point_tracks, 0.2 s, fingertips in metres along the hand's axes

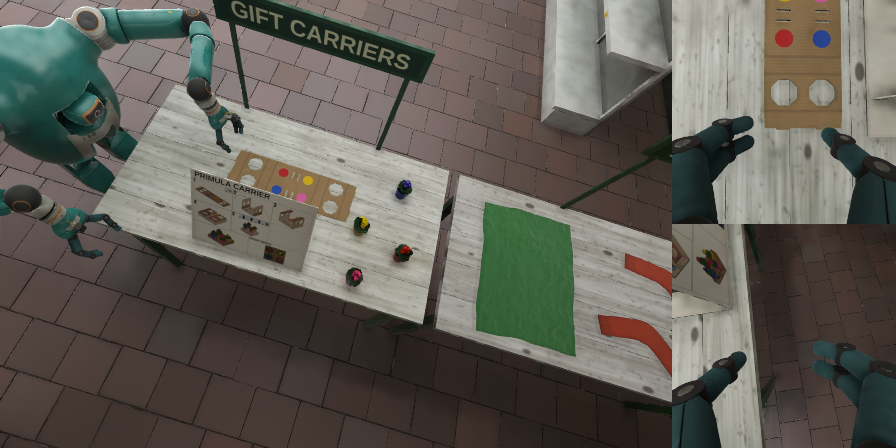R -712 55 1027, 35 51 78, -37 85 -38, 72, tips 0 -51 146, 12 38 140, -12 38 140. L -393 -327 1277, 22 47 86, -32 86 -39, 74, tips 0 51 146, 12 -40 142, -12 -40 142. Base. Camera 1240, 12 -37 -92
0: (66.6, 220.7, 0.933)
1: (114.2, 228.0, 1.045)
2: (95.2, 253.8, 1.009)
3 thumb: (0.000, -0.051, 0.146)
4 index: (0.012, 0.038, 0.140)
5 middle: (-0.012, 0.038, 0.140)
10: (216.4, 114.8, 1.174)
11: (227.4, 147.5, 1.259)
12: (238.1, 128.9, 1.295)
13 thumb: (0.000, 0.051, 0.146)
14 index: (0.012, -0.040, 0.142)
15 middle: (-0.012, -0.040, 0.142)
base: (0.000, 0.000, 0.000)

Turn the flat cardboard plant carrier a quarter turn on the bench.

0: (66.5, 220.8, 0.933)
1: (112.4, 230.6, 1.041)
2: (97.2, 251.2, 1.013)
3 thumb: (0.000, -0.042, 0.141)
4 index: (0.012, 0.027, 0.130)
5 middle: (-0.012, 0.027, 0.130)
10: (223.2, 121.3, 1.183)
11: (232.4, 151.6, 1.273)
12: (241.2, 135.8, 1.305)
13 thumb: (0.000, 0.042, 0.142)
14 index: (0.012, -0.035, 0.135)
15 middle: (-0.012, -0.035, 0.135)
